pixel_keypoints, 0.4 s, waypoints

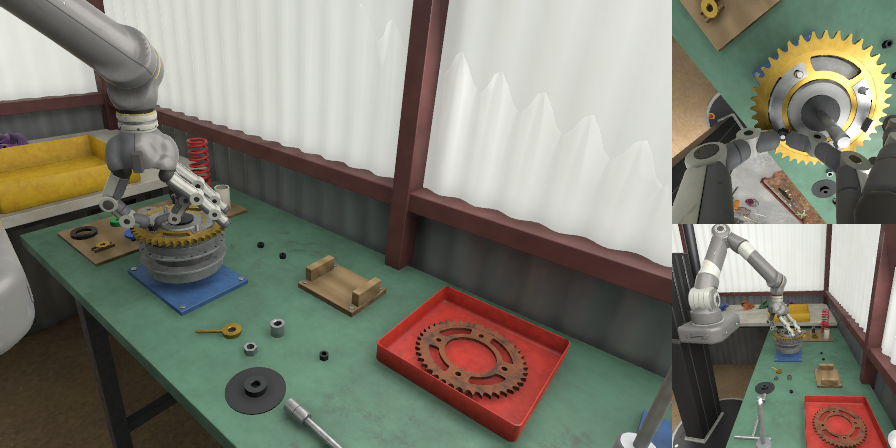R -329 1 794, -4 90 44, 97 -7 24, 7, tips 0 -17 159, 30 124 157, 0 13 161, -30 124 157. Base. Camera 1243, 5 -90 -44

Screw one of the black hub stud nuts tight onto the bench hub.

R308405501314498510322503490t500505498i500491508m500494496r500491507 B500500500
